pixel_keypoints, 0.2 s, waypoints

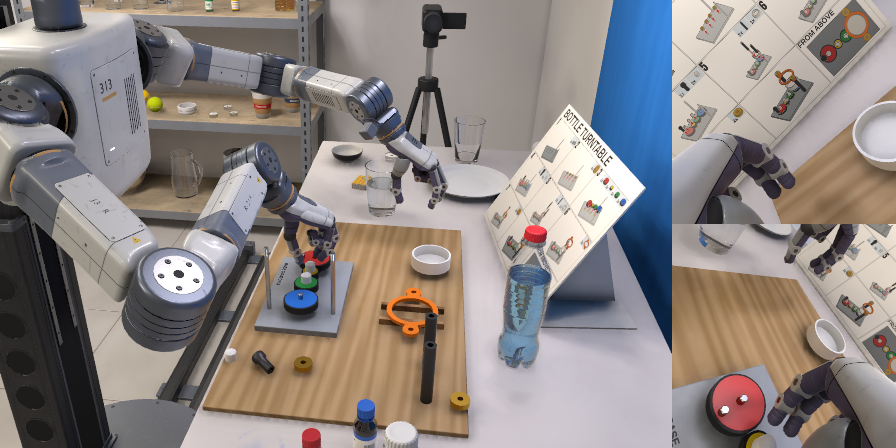R -48 55 1204, 0 89 47, 88 -22 42, 23, tips 15 28 124, 24 66 125, 6 66 125, -9 40 61, -21 40 55. L 163 -51 1363, 0 89 46, -97 -11 22, 50, tips 15 -14 124, 24 -80 125, 7 -80 126, -10 -40 66, -21 -39 60. Camera 689, 0 -89 -46

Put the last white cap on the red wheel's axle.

R470432472459530472484520475t500497499i500501500m500502500r500500502l500499503 L582379500559459500597464499t500500500i500499500m500499500r500500500l500500500
